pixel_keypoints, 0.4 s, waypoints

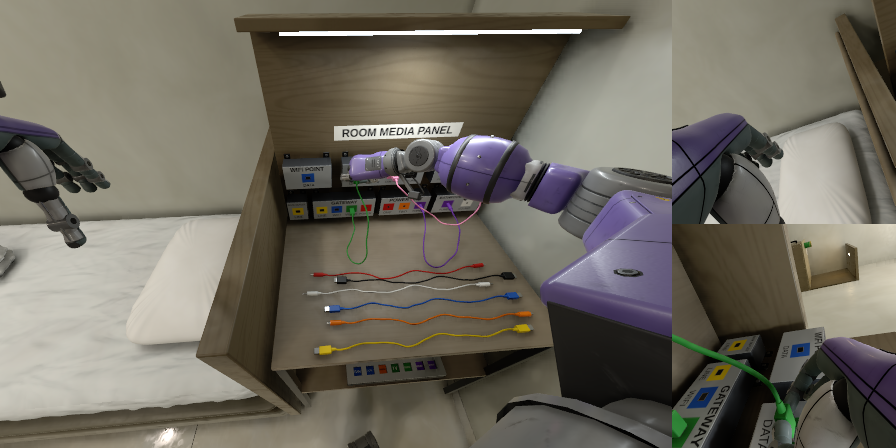R 58 -129 658, -15 3 99, -99 -4 -15, 3, tips 19 34 106, 18 60 110, 6 45 62, -10 43 56. L -321 -23 287, 0 70 72, 45 64 -62, 96, tips 15 12 123, 21 -106 124, 4 -106 125, -13 -107 122. Base. Head -27 46. Camera 1377, 0 -70 -72

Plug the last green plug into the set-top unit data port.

R531414509521431506517431508t503527481i507471476m500500500r500500500 L148322502 B500500500
